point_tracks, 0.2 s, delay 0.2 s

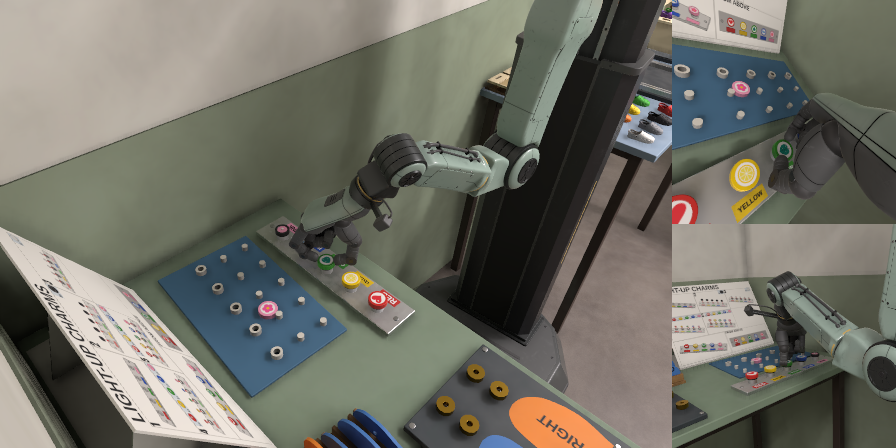R -19 72 970, 0 78 62, -98 -13 17, 15, tips 22 32 129, 23 79 130, 8 53 83, -13 49 73. Camera 1535, 1 -76 -65
0: (324.1, 210.8, 0.895)
1: (334.1, 261.9, 0.967)
2: (316.4, 259.3, 0.973)
3: (0.022, 0.032, 0.129)
4: (0.023, 0.079, 0.130)
5: (0.008, 0.053, 0.083)
6: (-0.013, 0.049, 0.073)

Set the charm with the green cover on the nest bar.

0: (324.1, 210.9, 0.895)
1: (334.2, 261.9, 0.967)
2: (316.3, 259.4, 0.973)
3: (0.022, 0.031, 0.129)
4: (0.023, 0.080, 0.130)
